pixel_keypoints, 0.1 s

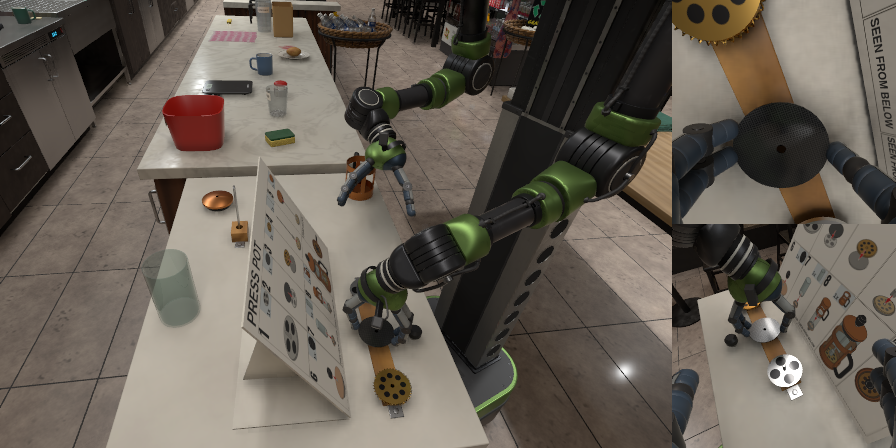R 85 -43 795, -21 94 -28, -97 -18 14, 126, tips 0 -75 146, 12 74 147, -12 74 147. L 78 207 742, -4 79 62, -96 -21 21, 65, tips 0 41 146, 12 -42 147, -12 -42 147. Base. Camera 642, 5 -78 -62

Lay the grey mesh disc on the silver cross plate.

R549393500 L544585489521640489556655491t500497500i500503500m500504500 B500500500
